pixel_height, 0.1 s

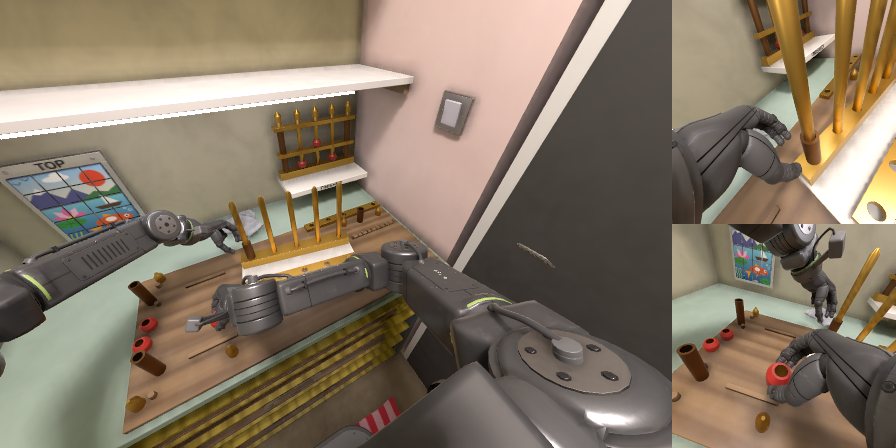R -250 469 223, -46 86 -20, -40 0 92, 27, tips 13 19 104, 20 59 105, 5 59 105, -8 34 49, -18 33 44. L -289 474 439, 41 91 0, -4 2 -100, 33, tips 13 -16 104, 20 -62 105, 6 -62 105, -8 -34 55, -18 -33 50. Base. Camera 591, 0 67 74, 100 0 0

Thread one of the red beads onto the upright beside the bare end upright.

R232295148501515500485t500513497i499495499m500493498r500501499l500501499 L234244117500500500499t500499500i500500500m500500500r500500499l500500500 B500500500
